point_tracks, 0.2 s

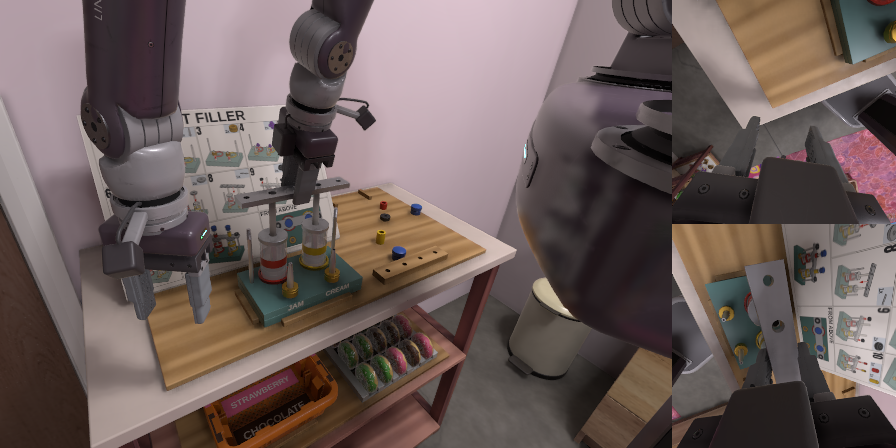R -66 -58 569, -23 71 67, -50 -67 54, 34. L -197 100 419, -7 87 49, 100 7 2, 57. Base. Camera 438, 7 -87 -49
0: (307.6, 121.7, 0.488)
1: (302.4, 197.9, 0.554)
2: (288.0, 177.7, 0.583)
10: (154.7, 219.4, 0.360)
11: (204.6, 307.9, 0.420)
12: (140.8, 303.5, 0.419)
base: (0.000, 0.000, 0.000)

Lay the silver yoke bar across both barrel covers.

0: (307.5, 131.6, 0.494)
1: (300.9, 203.7, 0.563)
2: (289.3, 187.2, 0.587)
10: (155.1, 219.3, 0.361)
11: (204.8, 307.9, 0.420)
12: (140.9, 303.4, 0.419)
